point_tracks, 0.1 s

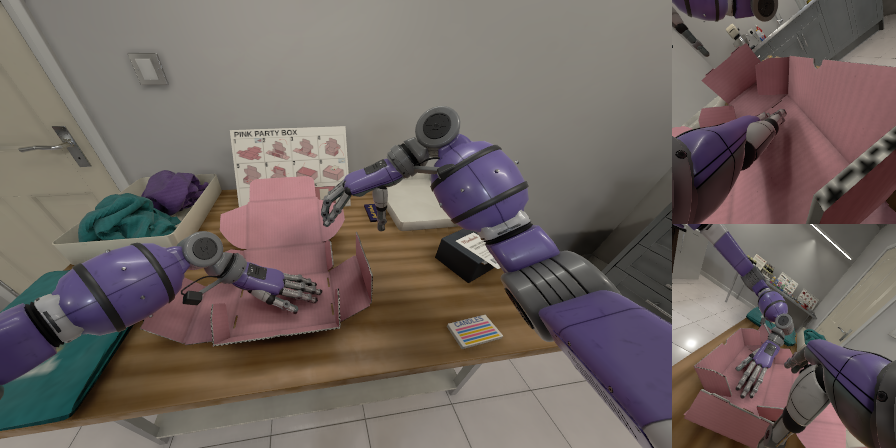R 39 -2 469, -18 80 57, -98 -11 -15, 96, tips 16 -12 123, 21 105 125, 4 105 125, -12 107 121. L -149 204 544, 5 80 60, -99 11 -7, 33, tips 56 -104 74, 26 -145 94, 4 -158 96, -18 -146 94. Base. Camera 462, 0 -81 -59
0: (368.5, 167.9, 0.401)
1: (379.9, 225.1, 0.478)
2: (326.1, 218.8, 0.460)
3: (0.016, -0.012, 0.123)
4: (0.021, 0.105, 0.125)
5: (0.004, 0.105, 0.125)
6: (-0.012, 0.107, 0.121)
10: (261.6, 274.6, 0.471)
11: (262.6, 308.6, 0.542)
12: (284.7, 305.5, 0.546)
13: (0.056, -0.104, 0.074)
14: (0.026, -0.145, 0.094)
15: (0.004, -0.158, 0.096)
16: (-0.018, -0.146, 0.094)
base: (0.000, 0.000, 0.000)

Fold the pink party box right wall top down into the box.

0: (368.4, 168.0, 0.403)
1: (375.6, 224.5, 0.478)
2: (330.6, 219.2, 0.463)
4: (0.016, 0.106, 0.124)
5: (0.005, 0.054, 0.100)
6: (-0.012, 0.060, 0.107)
10: (265.9, 278.5, 0.480)
11: (265.2, 311.9, 0.547)
12: (280.8, 310.5, 0.552)
14: (0.027, -0.138, 0.102)
15: (0.003, -0.142, 0.113)
16: (-0.018, -0.143, 0.098)
